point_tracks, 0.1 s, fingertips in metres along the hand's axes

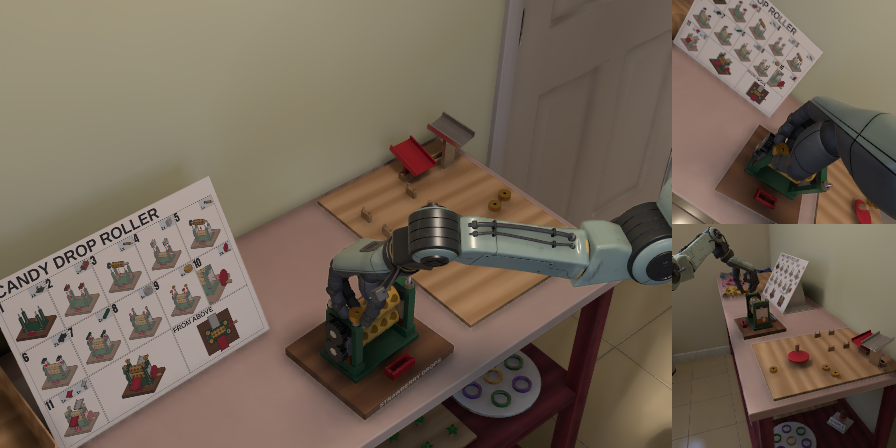R 35 141 1646, -1 75 66, -70 -47 53, 17, tips 20 39 148, 32 74 150, 8 74 149, -13 52 67. Base. Camera 1358, 0 -75 -66
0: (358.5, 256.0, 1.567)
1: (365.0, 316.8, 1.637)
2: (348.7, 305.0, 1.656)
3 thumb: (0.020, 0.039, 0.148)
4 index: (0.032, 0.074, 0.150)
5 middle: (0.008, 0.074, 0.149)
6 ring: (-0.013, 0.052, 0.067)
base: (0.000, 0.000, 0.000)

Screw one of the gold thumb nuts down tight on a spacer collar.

0: (358.0, 255.5, 1.567)
1: (360.2, 314.7, 1.639)
2: (353.9, 306.0, 1.653)
3 thumb: (0.023, 0.063, 0.139)
4 index: (0.029, 0.061, 0.145)
5 middle: (0.007, 0.063, 0.145)
